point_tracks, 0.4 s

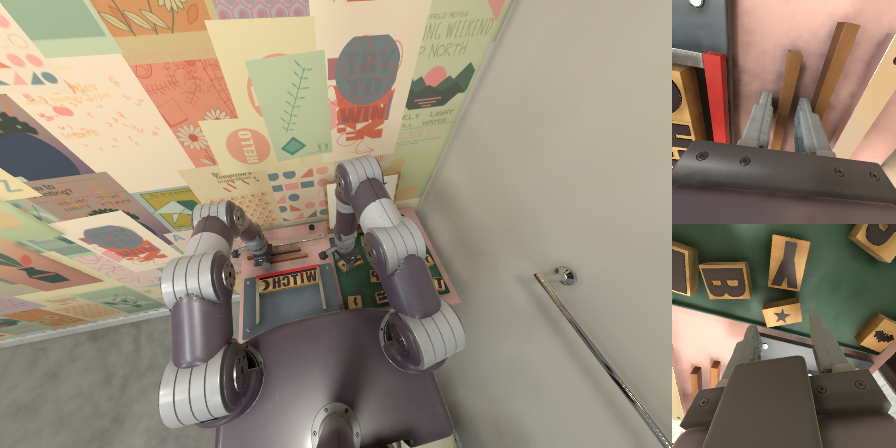R 32 152 911, 0 58 81, 64 62 -45, 58. L -296 162 967, 0 58 82, -20 -80 57, 28. Base. Head -12 54. Camera 899, 0 -58 -81
0: (343.6, 245.6, 0.813)
1: (336.7, 253.9, 0.928)
2: (349.2, 267.2, 0.893)
10: (258.6, 246.8, 0.869)
11: (266.2, 255.5, 0.981)
12: (266.5, 265.5, 0.953)
base: (0.000, 0.000, 0.000)
head: (-0.202, 0.950)

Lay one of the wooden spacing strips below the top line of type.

0: (343.6, 245.6, 0.813)
1: (336.7, 253.9, 0.928)
2: (349.2, 267.3, 0.893)
10: (258.5, 246.9, 0.869)
11: (266.2, 258.4, 0.973)
12: (266.3, 262.6, 0.961)
